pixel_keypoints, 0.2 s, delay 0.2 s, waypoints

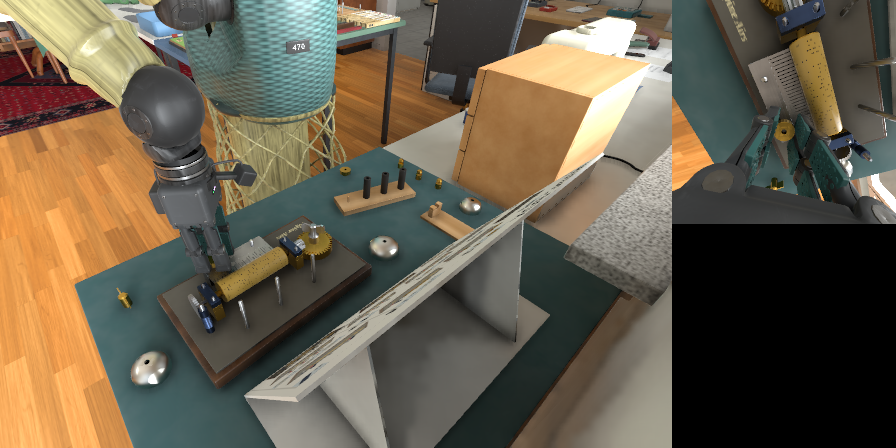R -187 46 550, 2 76 65, 9 65 -76, 22. Base. Camera 470, -1 -76 -65

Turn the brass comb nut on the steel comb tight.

R356446500387535487367551514 B500500500
